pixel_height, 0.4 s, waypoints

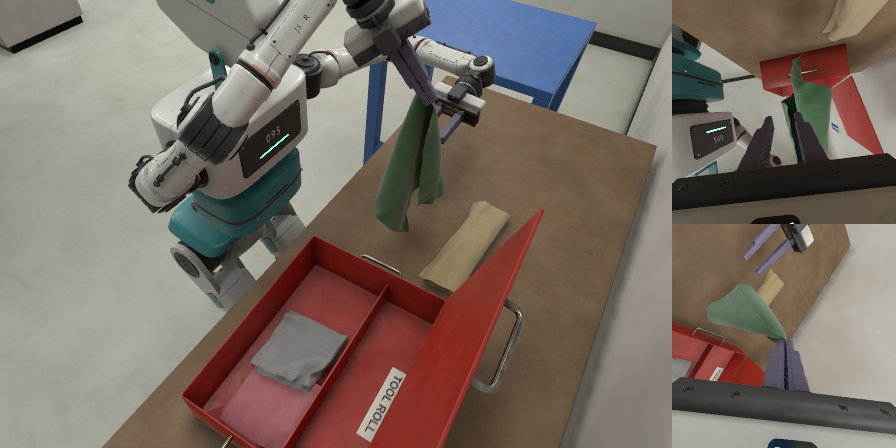R 162 458 683, 58 81 -6, 81 -59 -4, 2. L 205 685 822, -61 28 -74, 77 0 -64, 35. Base. Camera 904, 0 76 65, 100 -1 0

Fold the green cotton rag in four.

R427094446500500500498 L422144219 B500500500
